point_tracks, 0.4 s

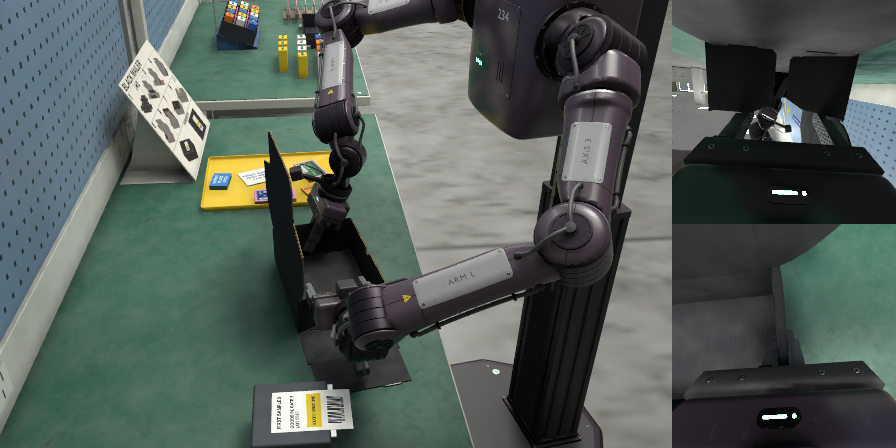R -58 43 1430, -39 83 39, -24 -50 83, 9. L 0 113 1213, -21 -28 94, -98 11 -18, 85. Base. Camera 806, -1 -86 -52
0: (329.8, 195.0, 1.384)
1: (309.1, 247.0, 1.418)
2: (306.3, 239.8, 1.442)
10: (350.4, 313.4, 1.100)
11: (306.2, 289.9, 1.203)
12: (363.6, 282.4, 1.222)
base: (0.000, 0.000, 0.000)

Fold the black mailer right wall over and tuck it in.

0: (330.5, 200.8, 1.391)
1: (309.5, 252.2, 1.426)
2: (306.7, 245.1, 1.450)
10: (349.9, 314.4, 1.101)
11: (305.7, 291.4, 1.204)
12: (363.4, 283.4, 1.223)
